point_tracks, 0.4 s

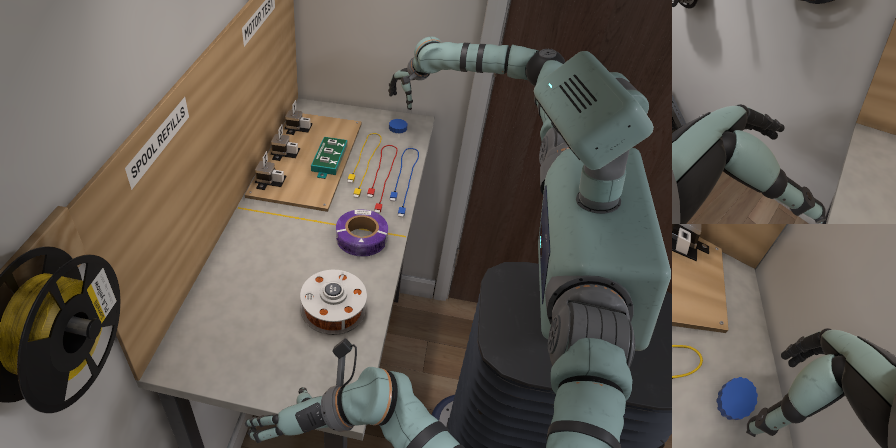R 188 -362 1684, 0 73 68, -50 -59 63, 72, tips 12 -3 105, 18 82 105, 4 81 105. L -94 297 934, -44 13 89, 79 -41 45, 81, tips 13 10 103, 18 -89 104, 3 -89 105. Base. Camera 1839, 0 -73 -68
0: (403.0, 59.8, 1.602)
1: (409.1, 105.4, 1.654)
2: (390.8, 90.9, 1.713)
3: (0.012, -0.003, 0.105)
4: (0.018, 0.082, 0.105)
5: (0.004, 0.081, 0.105)
10: (306.3, 420.7, 0.828)
11: (302.2, 390.6, 0.957)
12: (249.9, 425.6, 0.912)
13: (0.013, 0.010, 0.103)
14: (0.018, -0.089, 0.104)
15: (0.003, -0.089, 0.105)
base: (0.000, 0.000, 0.000)

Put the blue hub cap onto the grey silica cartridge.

0: (401.2, 74.0, 1.632)
1: (407.2, 118.3, 1.684)
2: (389.4, 103.7, 1.742)
4: (0.018, 0.081, 0.105)
5: (0.004, 0.082, 0.105)
10: (306.2, 420.7, 0.828)
11: (302.2, 390.6, 0.957)
12: (249.8, 425.6, 0.912)
13: (0.013, 0.011, 0.104)
14: (0.018, -0.089, 0.105)
15: (0.003, -0.090, 0.105)
